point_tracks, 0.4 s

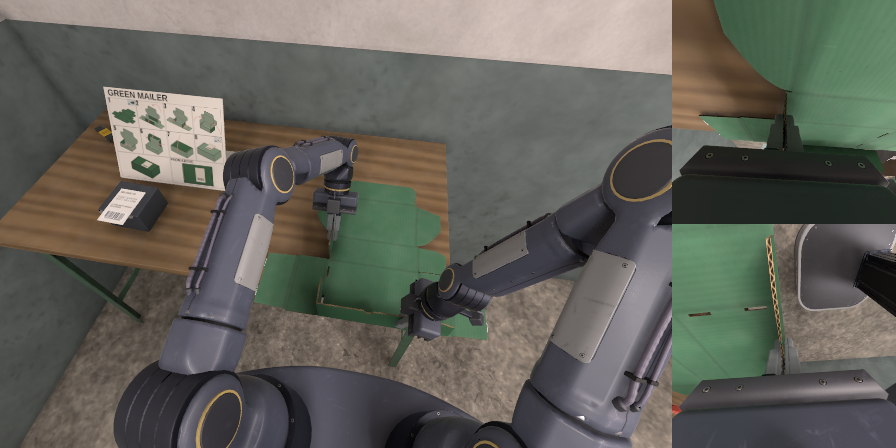R 147 220 746, -33 50 80, -17 80 -57, 3. L -9 29 888, -9 92 38, 99 14 -10, 3. Base. Head 10 54. Camera 1581, 0 -59 -81
0: (430.2, 304.3, 0.650)
1: (400.4, 315.6, 0.753)
2: (399.9, 325.4, 0.740)
10: (335.6, 191.1, 0.842)
11: (335.8, 234.5, 0.887)
12: (327.4, 233.3, 0.889)
base: (0.000, 0.000, 0.000)
head: (0.175, 0.944)

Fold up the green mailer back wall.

0: (430.2, 302.4, 0.654)
1: (400.5, 314.8, 0.756)
2: (400.0, 323.3, 0.744)
10: (330.0, 190.4, 0.832)
11: (333.9, 232.8, 0.884)
12: (326.6, 232.1, 0.888)
